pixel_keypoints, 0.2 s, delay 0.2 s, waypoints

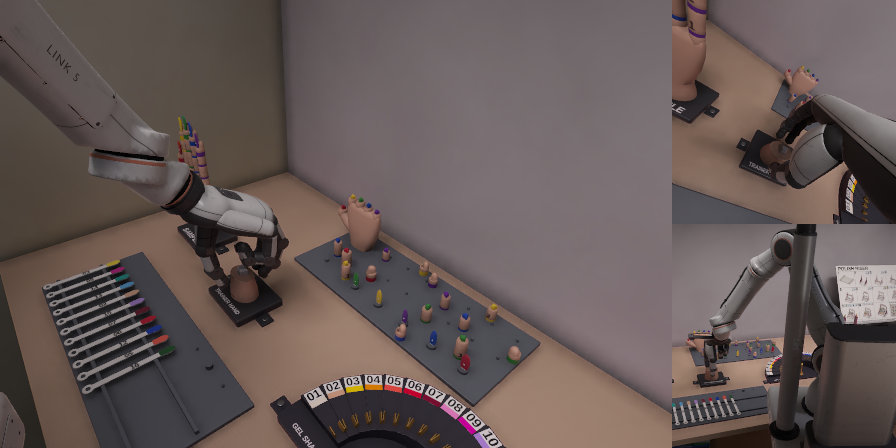R -163 81 762, -3 84 54, 82 -29 49, 49, tips 22 31 177, 34 101 178, 9 102 178, -14 57 93, -30 56 84. Base. Camera 548, 2 -84 -54

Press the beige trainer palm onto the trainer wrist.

R398464485389563490420546483t500505499i499496499m500497500r500500500l501501500 B500500500
